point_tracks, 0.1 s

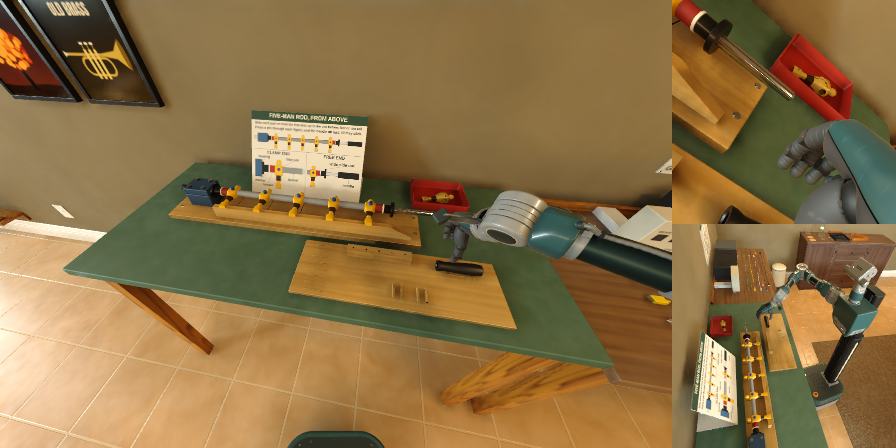R 298 57 579, 2 72 70, 18 -69 70, 61, tips 15 9 124, 21 84 125, 4 85 125, -13 85 122, -27 85 110. Base. Head 0 44. Camera 532, 0 -72 -70
0: (468.4, 210.0, 0.495)
1: (453.3, 257.7, 0.551)
2: (447.5, 234.0, 0.607)
3: (0.015, 0.009, 0.124)
4: (0.021, 0.084, 0.125)
5: (0.004, 0.085, 0.125)
6: (-0.013, 0.085, 0.122)
7: (-0.027, 0.085, 0.110)
base: (0.000, 0.000, 0.000)
head: (-0.001, 0.768)

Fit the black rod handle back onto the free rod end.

0: (485.4, 221.3, 0.489)
1: (468.9, 268.7, 0.543)
2: (461.8, 243.8, 0.600)
6: (-0.013, 0.086, 0.122)
7: (-0.027, 0.088, 0.109)
